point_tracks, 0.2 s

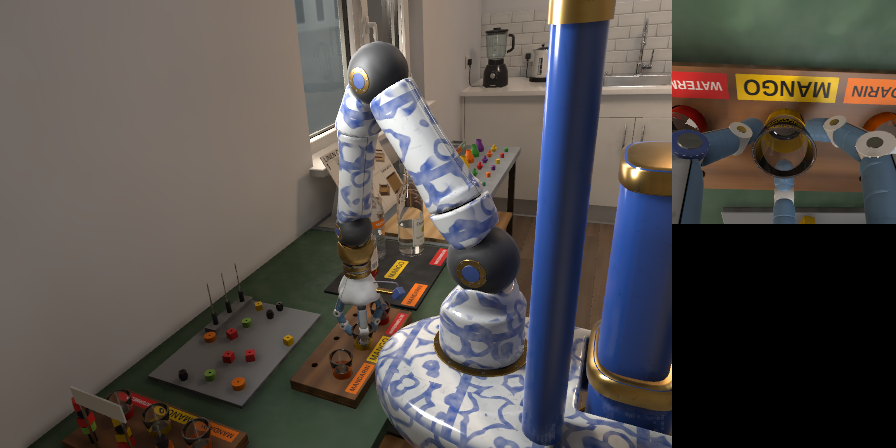R 58 238 1085, 9 92 39, -82 29 -49, 40, tips 0 -28 147, 24 15 146, -23 14 146. Base. Camera 707, -9 -92 -39
0: (357.4, 283.8, 1.038)
1: (372.0, 325.6, 1.100)
2: (350.4, 336.3, 1.071)
3: (0.000, -0.028, 0.147)
4: (0.024, 0.015, 0.146)
5: (-0.023, 0.014, 0.146)
base: (0.000, 0.000, 0.000)

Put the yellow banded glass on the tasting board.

0: (357.3, 283.8, 1.038)
1: (372.3, 325.4, 1.100)
2: (349.8, 336.6, 1.070)
3: (0.000, -0.030, 0.146)
4: (0.026, 0.016, 0.147)
5: (-0.025, 0.015, 0.146)
